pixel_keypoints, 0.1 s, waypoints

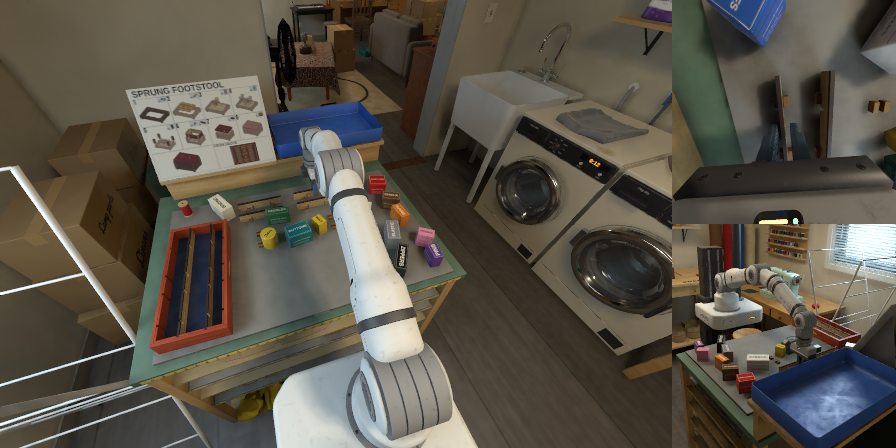R -83 -135 1045, 0 68 74, 31 70 -64, 17. Base. Camera 715, 0 -68 -73

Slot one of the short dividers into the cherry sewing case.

R476409500478445495478450505 B500500500
